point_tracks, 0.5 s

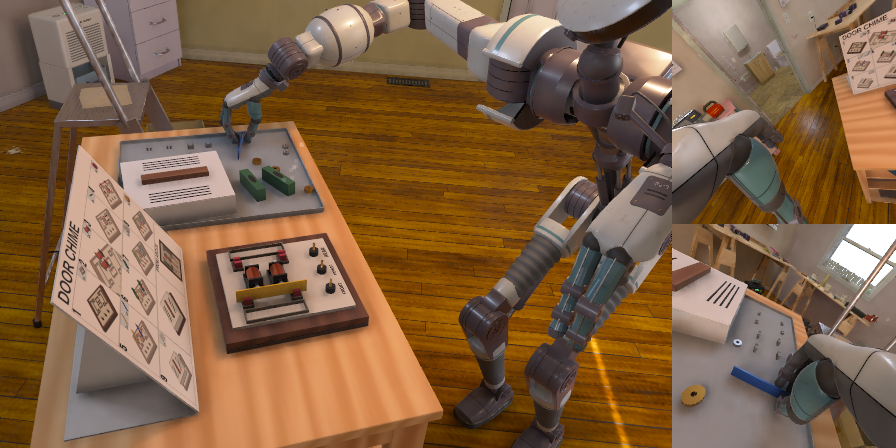R -262 -243 1564, -10 83 55, -99 -10 -4, 12, tips 21 41 153, 34 74 154, 9 74 154. L 304 89 663, -5 82 57, 72 -37 59, 119, tips 22 14 152, 30 -130 154, 6 -130 154. Base. Camera 732, 5 -82 -57
0: (240.7, 93.6, 1.499)
1: (246.2, 135.7, 1.565)
2: (234.5, 134.5, 1.564)
3: (0.021, 0.041, 0.153)
4: (0.034, 0.074, 0.154)
5: (0.009, 0.074, 0.154)
10: (629.9, 213.8, 0.595)
11: (619.2, 273.6, 0.704)
12: (566.2, 326.8, 0.622)
13: (0.022, 0.014, 0.152)
14: (0.030, -0.130, 0.154)
15: (0.006, -0.130, 0.154)
base: (0.000, 0.000, 0.000)

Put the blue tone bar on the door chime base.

0: (239.0, 94.6, 1.483)
1: (245.4, 136.8, 1.551)
2: (233.5, 135.9, 1.550)
4: (0.034, 0.075, 0.154)
